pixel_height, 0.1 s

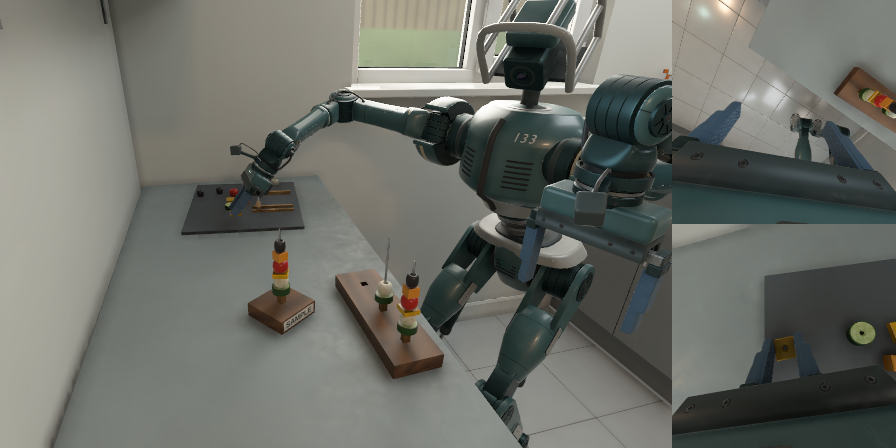R -257 455 1056, -57 79 -20, -32 1 95, 27. L 285 276 417, 0 100 0, -59 0 80, 110. Base. Camera 508, 1 42 91, 100 -3 0

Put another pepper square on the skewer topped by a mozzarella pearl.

R237193101500500500498 L574293232 B500500500
